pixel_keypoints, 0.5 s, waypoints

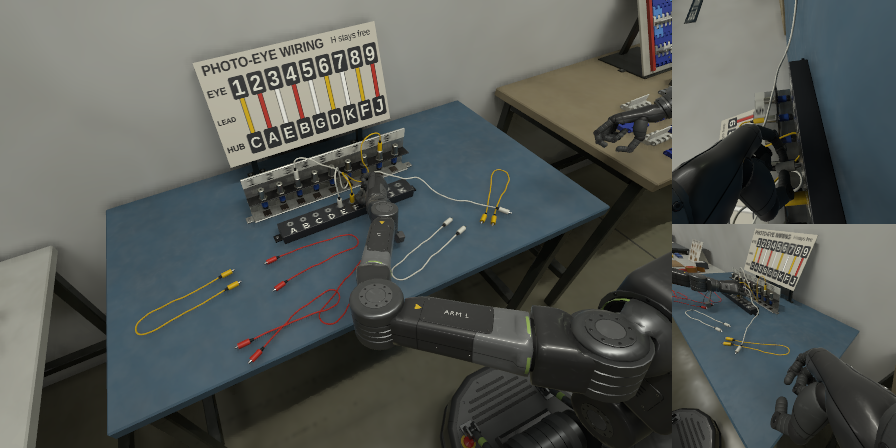R 743 -199 964, -24 87 42, -78 -43 46, 9, tips 17 30 107, 18 64 107, 7 44 74, -10 40 66, -21 39 60. L 73 -105 1075, -59 -12 80, -57 76 -31, 1, tips 16 -35 106, 22 -57 108, 7 -45 62, -10 -43 55, -22 -42 51. Base. Camera 785, -6 -67 -74

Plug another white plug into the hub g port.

R796323500778394498762386502t500499500i500500500m500500500r500500500l499500500 L551453503522452504525447501t503486492i499514491m500501500r500500500l501501500 B500500500
